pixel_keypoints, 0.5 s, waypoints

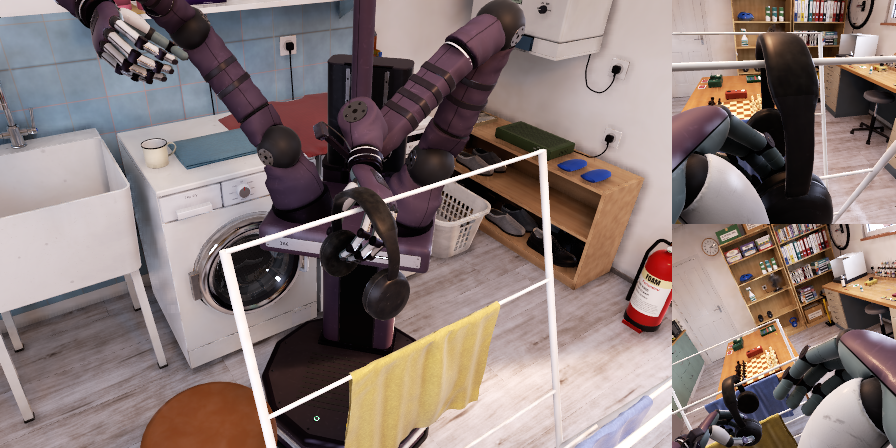R -266 -274 843, 85 47 24, 0 45 -89, 57, tips 15 6 140, 21 78 140, 4 78 140, -13 79 136, -27 82 121. L 9 42 838, -42 91 -1, -59 -26 76, 28, tips 15 -14 140, 20 -57 141, 4 -57 141, -13 -58 136, -27 -54 121. Camera 1667, 1 -84 -54

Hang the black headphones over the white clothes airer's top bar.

R269189500345245503332257498t500500500i500500500m500500500r501500500l500500500 L535443504499538497510547511t498473494i500515494m500507497r500504498
